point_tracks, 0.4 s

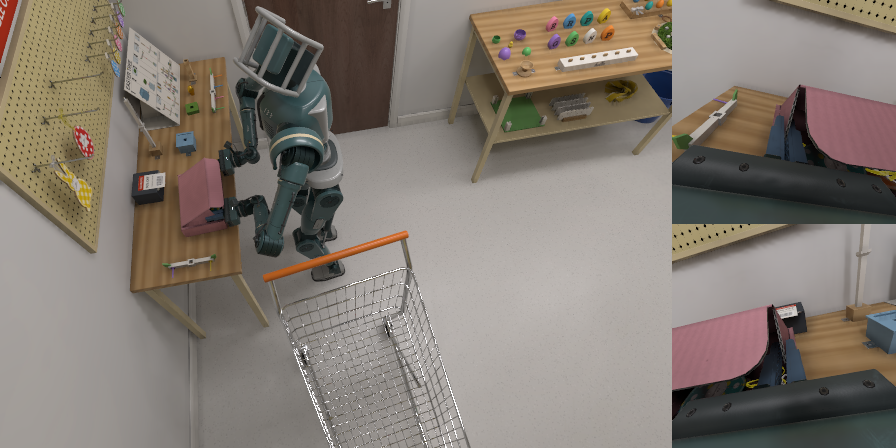R -561 -239 1900, -97 26 1, -22 -85 48, 8. L -509 -26 1777, -97 25 3, -20 -84 50, 2. Base. Camera 2412, -4 -49 -87
0: (231.0, 159.8, 1.899)
1: (204.3, 169.7, 1.893)
2: (203.7, 164.6, 1.907)
10: (236.7, 209.0, 1.774)
11: (207.8, 214.1, 1.783)
12: (208.1, 218.8, 1.772)
base: (0.000, 0.000, 0.000)

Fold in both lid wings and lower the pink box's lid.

0: (230.7, 160.2, 1.899)
1: (204.1, 171.1, 1.891)
2: (203.4, 163.9, 1.909)
10: (236.9, 209.1, 1.775)
11: (208.0, 214.0, 1.784)
12: (208.2, 218.2, 1.774)
